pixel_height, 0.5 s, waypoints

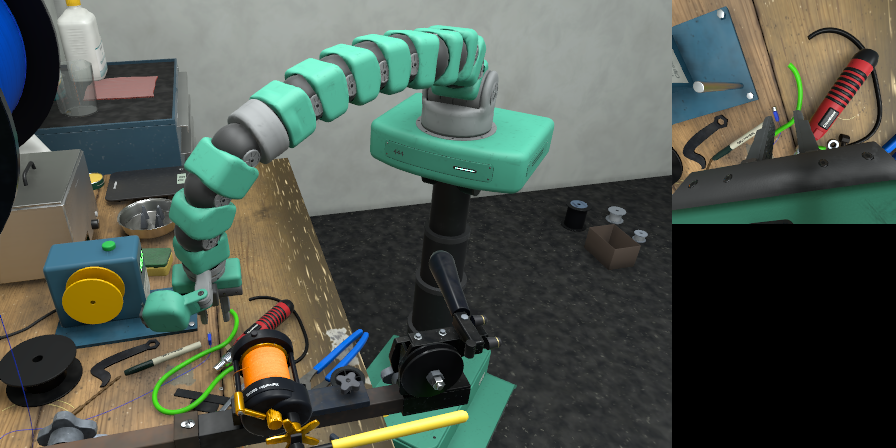R -216 678 781, -2 98 20, 99 -2 17, 27. Camera 736, 0 53 85, 100 0 0

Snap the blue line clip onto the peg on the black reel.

R211321036500496501500
